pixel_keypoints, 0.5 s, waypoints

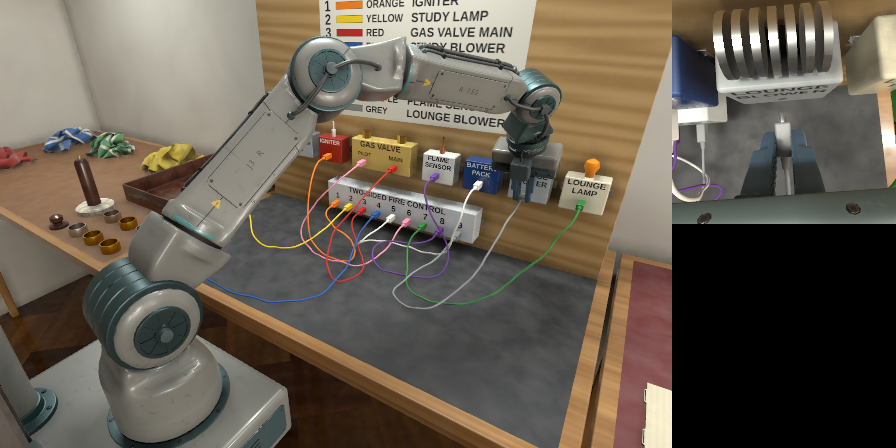R 376 -60 822, 26 66 70, 82 23 -53, 12. Base. Camera 528, -3 -89 -46

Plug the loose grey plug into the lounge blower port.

R693379525683447519694450527 B500500500
